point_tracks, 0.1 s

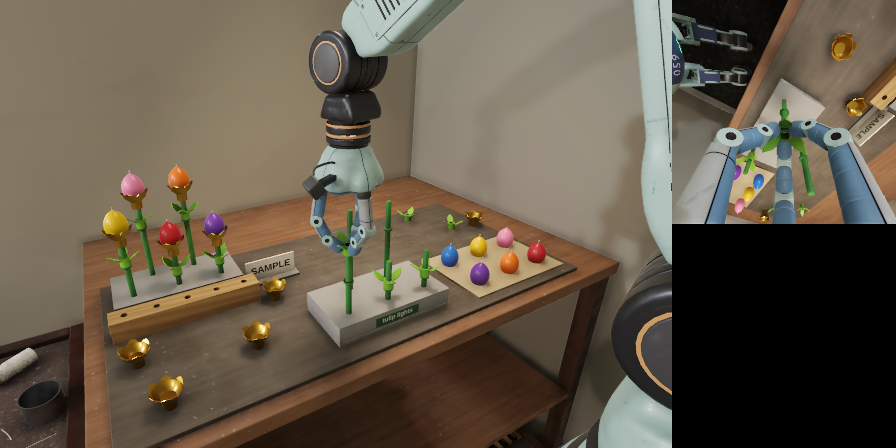R 19 29 624, 1 91 41, -51 -35 79, 11, tips 0 -13 146, 12 7 146, -11 7 146. Base. Camera 452, -2 -91 -41
0: (347.6, 163.7, 0.574)
1: (353.4, 246.4, 0.611)
2: (342.4, 238.3, 0.636)
3: (0.000, -0.013, 0.146)
4: (0.012, 0.007, 0.146)
5: (-0.011, 0.007, 0.146)
base: (0.000, 0.000, 0.000)

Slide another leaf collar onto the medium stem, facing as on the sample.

0: (347.9, 178.1, 0.582)
1: (351.6, 257.3, 0.624)
2: (344.5, 251.8, 0.640)
3: (0.000, -0.002, 0.140)
4: (-0.003, -0.002, 0.136)
5: (0.004, 0.000, 0.138)
